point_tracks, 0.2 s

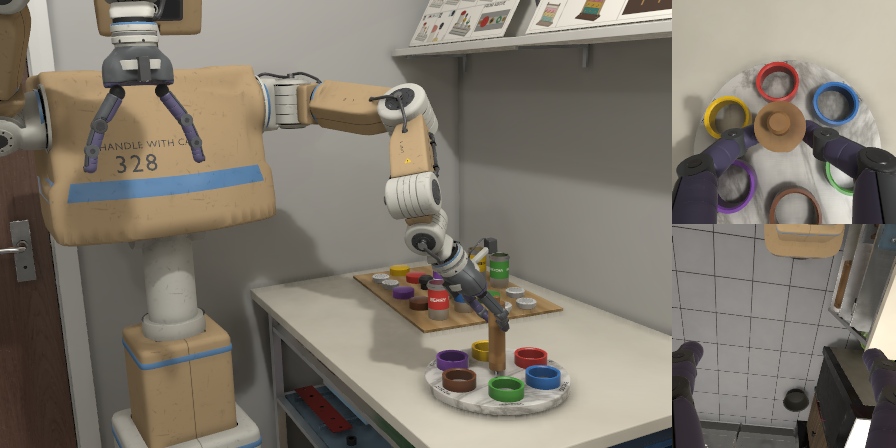R -260 -91 964, 4 98 21, 88 -13 46, 126, tips 0 -74 146, 0 74 147. L 289 175 1266, 59 71 40, 40 18 -90, 22, tips 0 19 145, 0 -20 146. Base. Camera 568, -4 -98 -21
0: (136.7, 66.7, 0.939)
1: (90.1, 161.3, 0.930)
2: (197.0, 151.7, 0.997)
3: (0.000, -0.074, 0.146)
4: (0.000, 0.074, 0.147)
10: (461.0, 275.2, 1.218)
11: (502.5, 324.0, 1.247)
12: (488.3, 316.8, 1.285)
13: (0.000, 0.019, 0.145)
14: (0.000, -0.020, 0.146)
base: (0.000, 0.000, 0.000)

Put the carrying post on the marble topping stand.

0: (136.7, 66.7, 0.939)
1: (90.2, 161.3, 0.930)
2: (197.1, 151.5, 0.997)
10: (460.6, 278.3, 1.220)
11: (499.5, 325.6, 1.255)
12: (490.4, 320.9, 1.280)
13: (0.000, -0.008, 0.131)
14: (0.000, 0.020, 0.123)
